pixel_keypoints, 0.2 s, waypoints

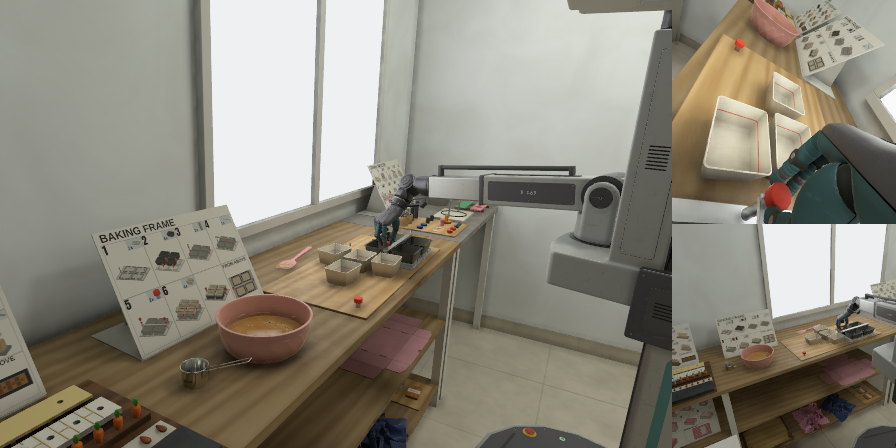R 185 68 1677, -4 97 25, -81 11 -58, 17, tips 14 31 122, 24 63 123, 6 63 122, -8 30 74, -17 31 65. Base. Camera 570, 4 -97 -25

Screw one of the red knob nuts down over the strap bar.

R552478499552526496547526503t504528488i497484495m500487494r500499496l501499496 B500500500
